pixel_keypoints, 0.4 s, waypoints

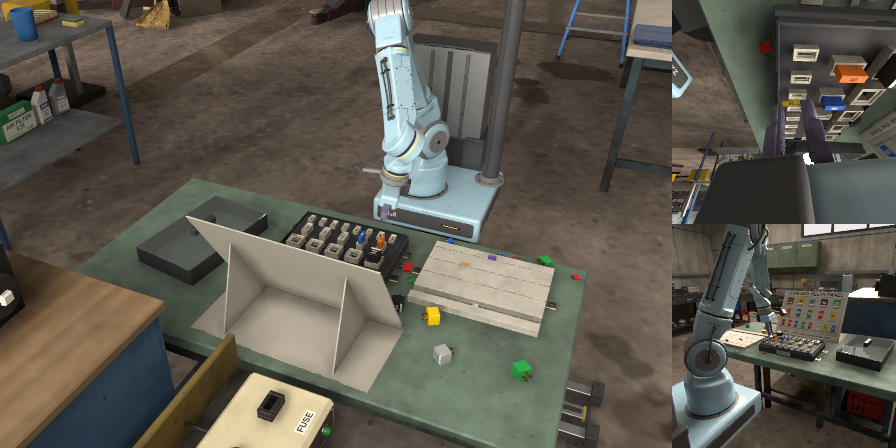R 122 -36 1568, -18 79 59, -16 56 -81, 18. Base. Camera 941, -1 -83 -56

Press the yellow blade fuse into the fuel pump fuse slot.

R493404535506463523503468533 B500500500
